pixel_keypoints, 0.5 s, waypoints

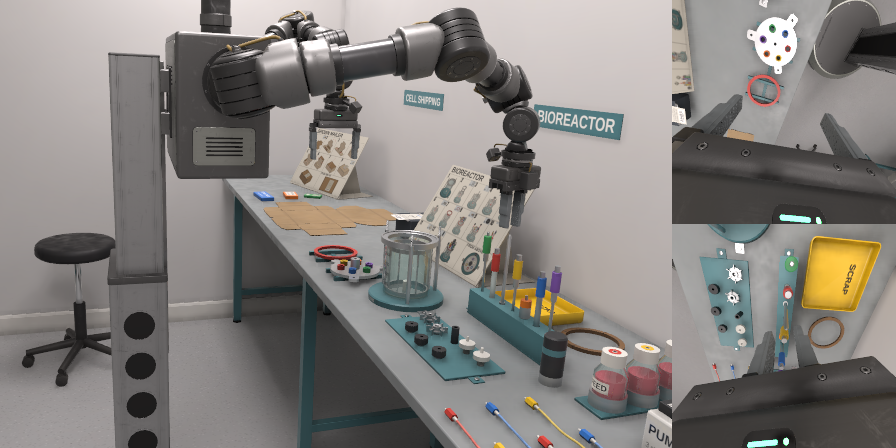R 375 -6 1366, -5 97 24, 81 -10 58, 27. L -5 -188 1722, -4 97 24, -92 5 -39, 110. Base. Camera 552, 5 -97 -24

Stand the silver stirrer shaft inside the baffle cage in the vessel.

R678429505665513505679509505 L499329500 B500500500
